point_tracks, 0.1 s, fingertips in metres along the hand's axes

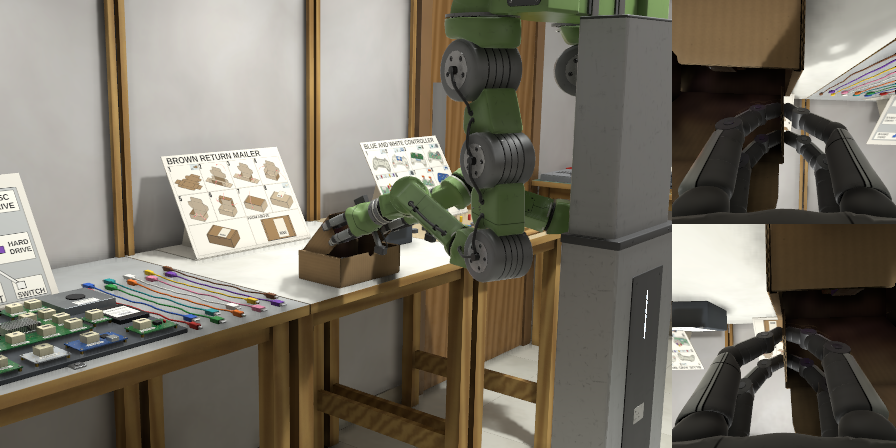R 122 -2 2088, -66 32 68, -69 12 -72, 0, tips 18 -5 145, 18 7 145, -18 7 146, -18 -5 146. L -9 24 1947, -67 32 67, -67 14 -73, 0, tips 18 4 146, 18 -8 145, -18 -7 146, -18 5 145. Base. Camera 500, 0 -98 -18
0: (418.9, 206.3, 2.006)
1: (386.6, 221.7, 2.096)
2: (381.4, 222.7, 2.081)
3 thumb: (0.018, -0.005, 0.145)
4 index: (0.018, 0.007, 0.145)
5 middle: (-0.018, 0.007, 0.146)
6 ring: (-0.018, -0.005, 0.146)
10: (366.9, 216.5, 1.866)
11: (328.1, 233.9, 1.939)
12: (333.9, 232.6, 1.954)
13 thumb: (0.018, 0.004, 0.146)
14 index: (0.018, -0.008, 0.145)
15 middle: (-0.018, -0.007, 0.146)
16 ring: (-0.018, 0.005, 0.145)
base: (0.000, 0.000, 0.000)

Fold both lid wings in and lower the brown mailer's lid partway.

0: (423.9, 220.2, 2.006)
1: (388.8, 228.0, 2.095)
2: (383.8, 229.3, 2.081)
3 thumb: (0.019, 0.024, 0.126)
4 index: (0.018, -0.033, 0.115)
5 middle: (-0.018, -0.035, 0.113)
6 ring: (-0.018, 0.036, 0.114)
10: (370.4, 230.8, 1.861)
11: (329.5, 240.1, 1.936)
12: (335.5, 239.0, 1.951)
13 thumb: (0.018, -0.026, 0.125)
14 index: (0.018, 0.032, 0.115)
15 middle: (-0.018, 0.034, 0.113)
16 ring: (-0.018, -0.034, 0.115)
